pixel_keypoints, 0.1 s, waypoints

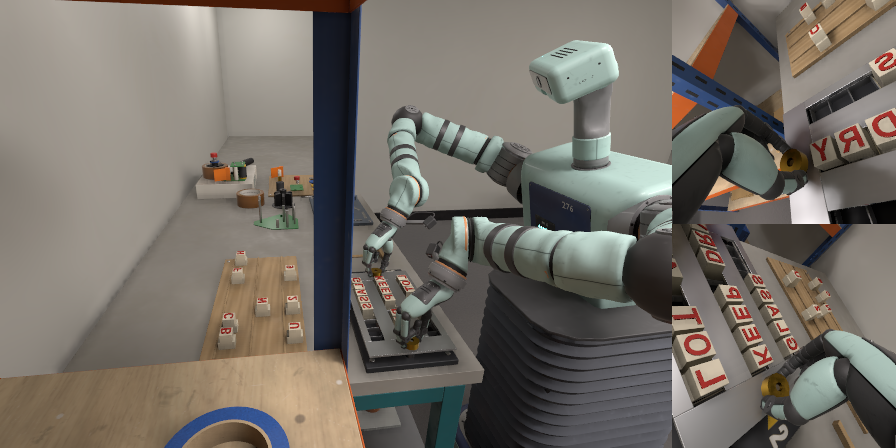R 96 110 890, -1 93 38, -84 20 -51, 12, tips 12 23 104, 13 57 105, 6 37 59. L 133 203 660, -1 93 37, 85 -19 49, 10, tips 14 -24 104, 13 -56 105, 5 -37 61. Base. Camera 470, 2 -93 -37

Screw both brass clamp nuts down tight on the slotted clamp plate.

R542498500543567491535567508t502516495i503480493m500500497 L581583499581672490569671510t502474490i504529487m500500497 B500500500
